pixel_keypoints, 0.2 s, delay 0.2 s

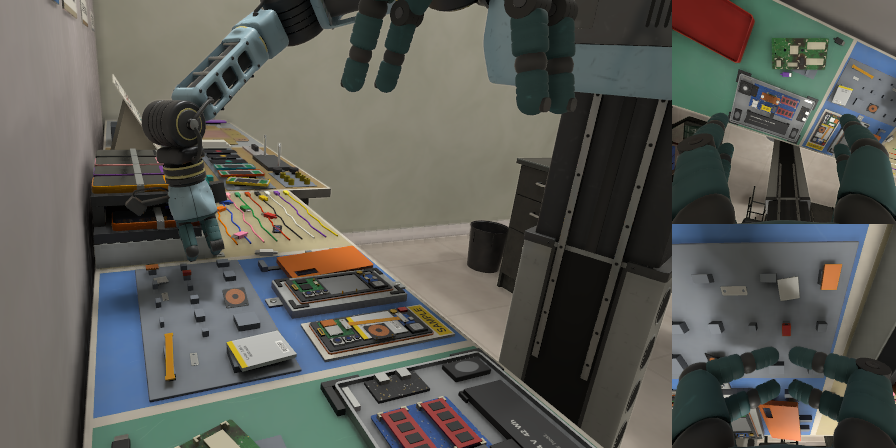R -213 57 770, 9 92 39, -40 -32 86, 8, tips 19 -12 109, 19 12 109, -19 12 109, -19 -11 109. L 72 -93 308, -7 94 32, -70 -28 66, 112, tips 19 66 131, 19 -66 131, -19 -66 131, -19 66 131. Base. Camera 356, 7 -94 -32

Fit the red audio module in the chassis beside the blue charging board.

R348456503365565501362553506t500500500i500500500m500500500r500500500 L641074500 B500500500
